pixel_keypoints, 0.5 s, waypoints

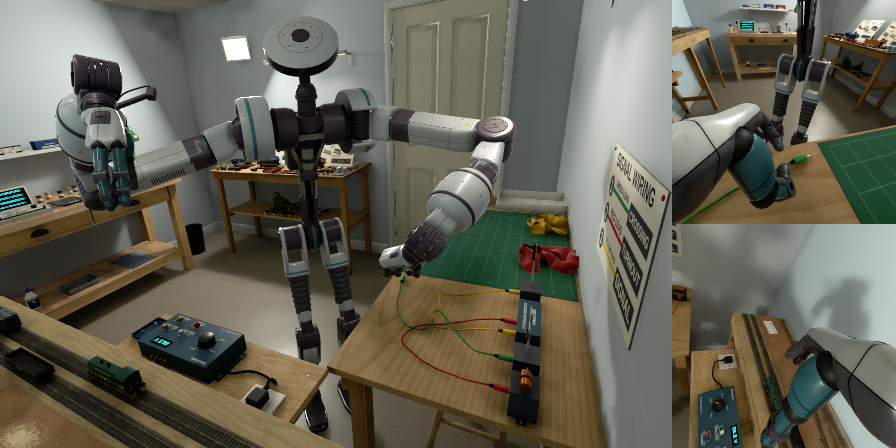R -431 -69 739, 7 93 35, 32 31 -89, 119, tips 21 -14 152, 30 130 154, 6 130 155. L 213 161 1143, 35 62 70, 88 3 -47, 13, tips 24 -35 133, 26 -81 136, 9 -55 93. Base. Camera 616, -8 -93 -35

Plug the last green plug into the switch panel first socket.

R275361501298439501285462501 L554548514568577517555575518t500499500i500500500m500500499
